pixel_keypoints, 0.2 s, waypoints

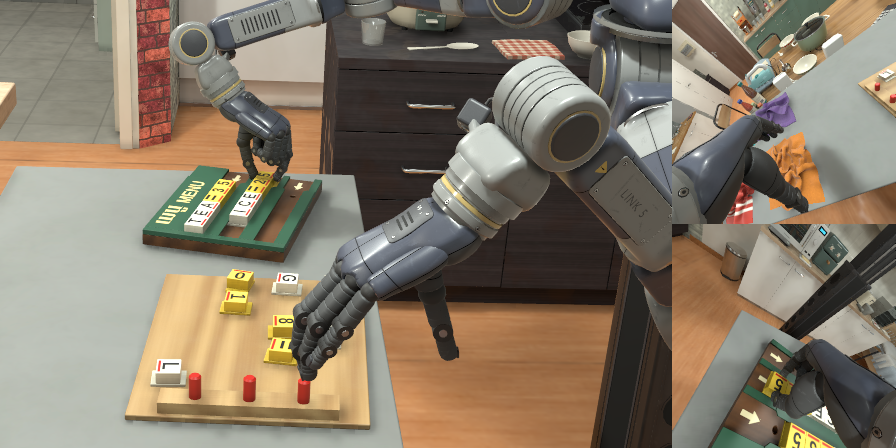R -112 -83 1795, -3 91 41, 98 10 -15, 13, tips 15 27 124, 15 65 125, 7 45 63, -10 43 56, -22 42 51. L 34 102 911, -5 91 41, 99 -1 15, 96, tips 15 12 123, 21 -106 124, 4 -106 125, -13 -107 122, -28 -104 102. Base. Camera 716, 5 -91 -41

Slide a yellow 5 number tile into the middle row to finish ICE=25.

R428318494422424493434426494t501514496i502487496m500500500r500500500l501500500 L551485500 B500500500
